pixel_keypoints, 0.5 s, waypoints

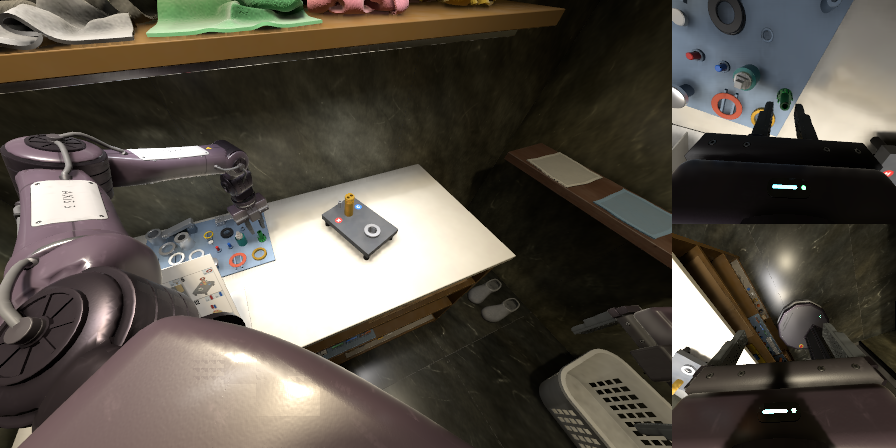R 409 219 329, 0 64 77, 3 77 -64, 110. L -278 13 786, 0 65 76, 75 -50 42, 30. Base. Camera 687, 0 -64 -77

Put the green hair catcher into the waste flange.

R871698500743651500816811500 L411468502427499502414509502 B500500500
